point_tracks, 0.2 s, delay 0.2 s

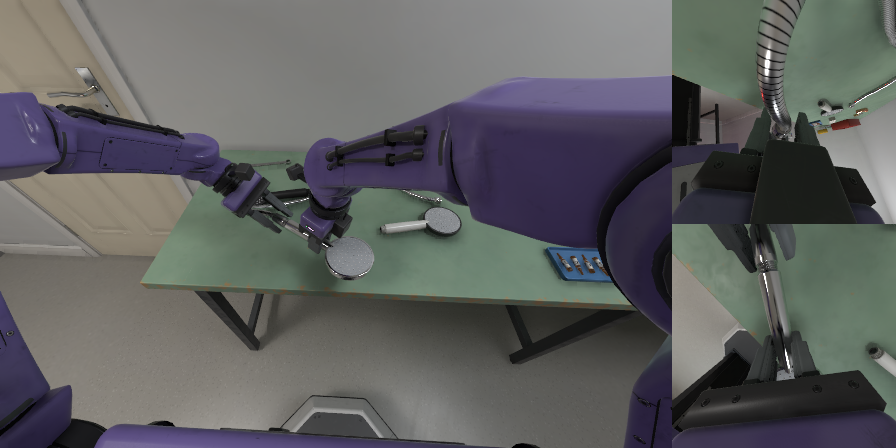R -35 36 528, -17 55 82, 55 -63 54, 24. L -127 -8 573, 68 59 44, 52 -81 27, 36. Camera 522, 0 -65 -76
0: (326.8, 205.6, 0.430)
1: (312.3, 247.1, 0.516)
2: (324.5, 233.3, 0.540)
10: (235.3, 185.5, 0.520)
11: (286.9, 209.9, 0.581)
12: (272.8, 229.4, 0.565)

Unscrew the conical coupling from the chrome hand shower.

0: (326.7, 205.4, 0.430)
1: (315.6, 243.0, 0.522)
2: (321.2, 236.7, 0.533)
10: (224.6, 222.5, 0.536)
11: (281.1, 208.6, 0.555)
12: (281.2, 227.8, 0.589)
